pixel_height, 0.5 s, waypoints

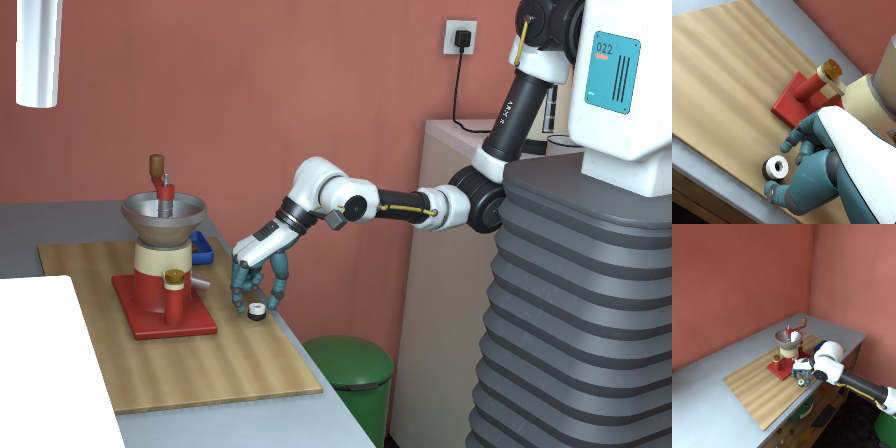R -71 678 1511, -1 100 0, -90 -1 -44, 23, tips 15 20 124, 15 73 125, 6 43 74, -10 40 66, -21 39 59. Base. Camera 714, 3 33 94, 100 -8 0

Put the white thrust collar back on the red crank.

R256303036500500500485t500513499i501488499m500500498r500500498l500500499 B500500500
